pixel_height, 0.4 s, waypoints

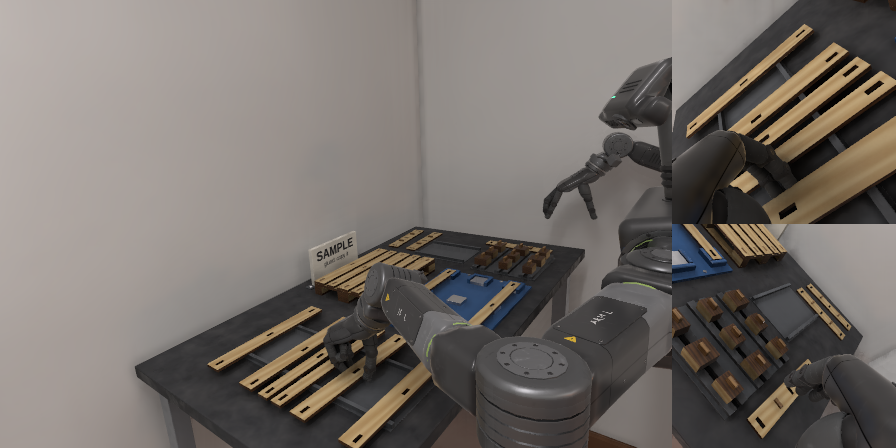R 648 374 1235, 0 100 0, -92 0 40, 96, tips 15 -12 123, 21 106 124, 4 106 125, -13 107 122, -28 104 102. L -2 481 716, 1 100 0, 74 0 -67, 32, tips 15 -23 125, 24 -70 125, 6 -70 125, -10 -42 56, -22 -41 51. Base. Camera 502, -2 27 96, 100 8 0

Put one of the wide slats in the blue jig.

R569214129500501500500t500500500 L359350051500500500486t501490498i499506499m500505499r500501500l500500500 B500500500
